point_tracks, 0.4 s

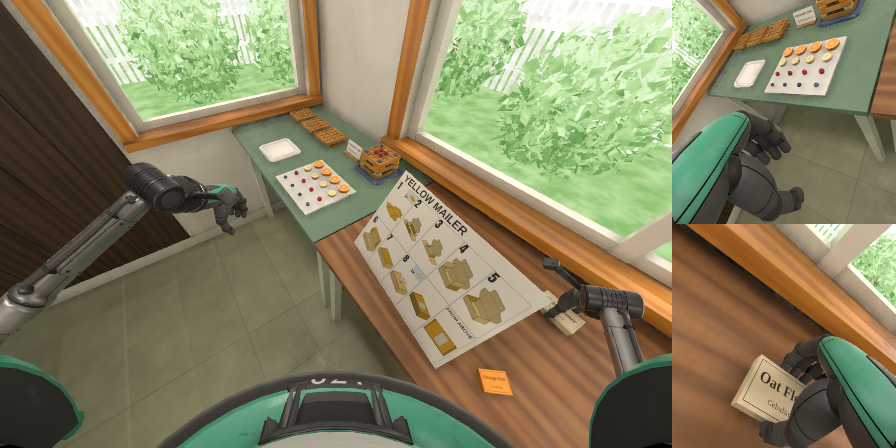R 603 229 610, 0 66 75, 89 -35 30, 57, tips 15 8 124, 21 80 125, 4 81 125, -13 81 122, -28 90 109. L -249 -6 559, 1 66 76, -14 75 -65, 42, tips 15 -18 124, 21 -75 125, 4 -75 126, -12 -75 121, -28 -78 110. Base. Head 0 48. Camera 1429, 0 -65 -76
0: (594.6, 287.5, 0.520)
1: (547.9, 313.8, 0.599)
2: (564.7, 300.8, 0.622)
3: (0.015, 0.008, 0.124)
4: (0.021, 0.080, 0.125)
5: (0.004, 0.081, 0.125)
6: (-0.013, 0.081, 0.122)
7: (-0.028, 0.090, 0.109)
10: (215.7, 182.5, 0.469)
11: (229.9, 230.1, 0.539)
12: (240.4, 211.6, 0.579)
13: (0.015, -0.018, 0.124)
14: (0.021, -0.075, 0.125)
15: (0.004, -0.075, 0.126)
16: (-0.012, -0.075, 0.121)
17: (-0.028, -0.078, 0.110)
base: (0.000, 0.000, 0.000)
head: (-0.001, 0.839)

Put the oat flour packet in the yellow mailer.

0: (621.5, 291.8, 0.446)
1: (561.9, 319.3, 0.524)
2: (567.5, 301.9, 0.555)
3: (0.015, 0.019, 0.124)
4: (0.021, 0.074, 0.124)
5: (0.004, 0.076, 0.124)
6: (-0.012, 0.079, 0.121)
10: (215.5, 182.5, 0.468)
11: (229.7, 230.2, 0.539)
12: (240.3, 211.6, 0.579)
16: (-0.012, -0.076, 0.121)
head: (-0.003, 0.839)
